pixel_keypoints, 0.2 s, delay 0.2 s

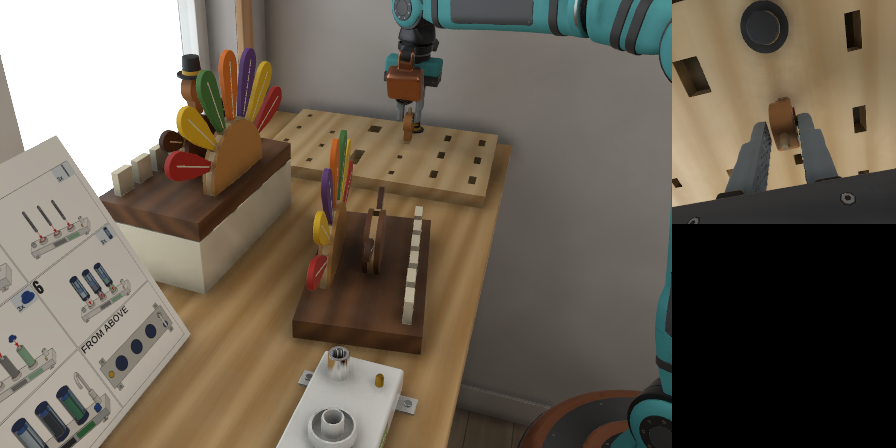R 155 -231 1299, -2 86 51, 95 17 -25, 25. Base. Camera 554, 3 -86 -51

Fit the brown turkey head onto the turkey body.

R578245496568328494577330498 B500500500
